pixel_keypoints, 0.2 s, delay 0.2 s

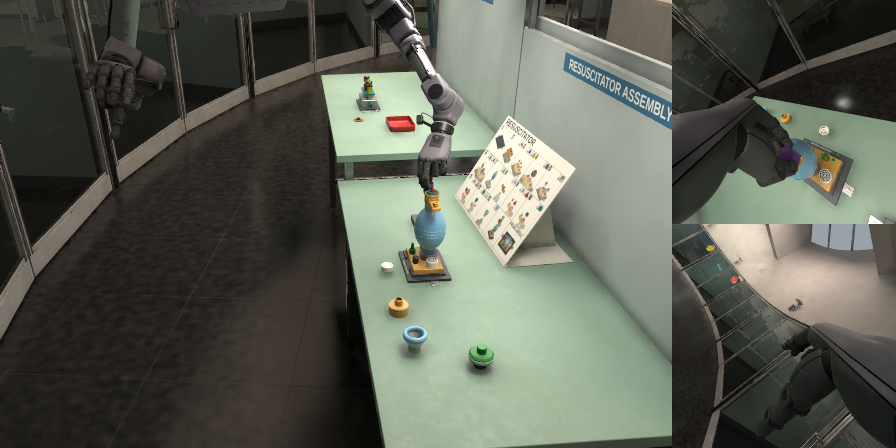R -389 -190 1069, 1 93 -38, 38 -35 -85, 96, tips 15 -12 123, 26 105 124, 5 106 125, -16 106 122, -40 102 103. L 258 -119 1699, 3 89 45, 48 -41 78, 19, tips 16 -29 124, 22 -61 126, 5 -63 125, -12 -42 56, -28 -40 51. Base. Camera 916, -2 -89 -45

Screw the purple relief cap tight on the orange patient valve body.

R290257500280363500284314500t500500500 L592376500592434496588437504t500474491i499514495m500513494r500499500l500499500 B500500500
